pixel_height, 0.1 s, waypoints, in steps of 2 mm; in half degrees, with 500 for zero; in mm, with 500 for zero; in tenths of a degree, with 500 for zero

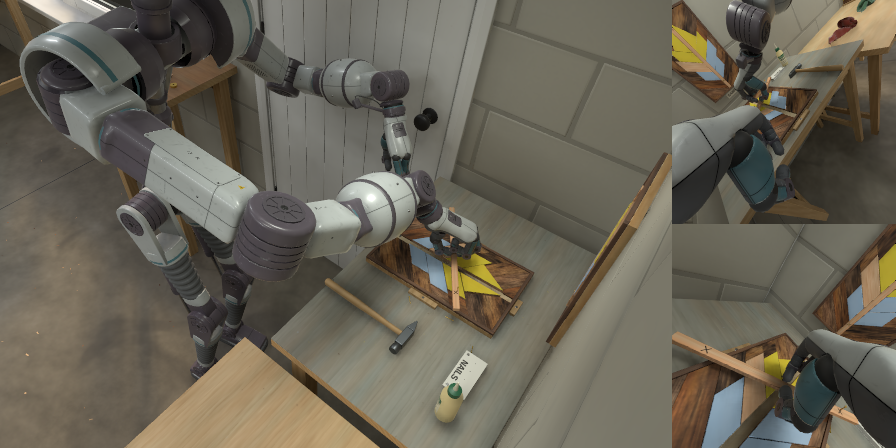R 333 982 821, 9 100 -4, 97 -9 -24, 1, tips 24 44 134, 27 73 136, 9 56 78. L 190 949 1104, 0 100 0, -35 0 94, 8, tips 24 -38 133, 26 -78 135, 9 -55 93. Base. Camera 1897, 2 73 69, 100 -3 0

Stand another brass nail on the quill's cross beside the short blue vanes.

R453257457502474497499t502513493i503486493m500500500 L391173474501501500499t500500500i500501501m500500500 B500500499
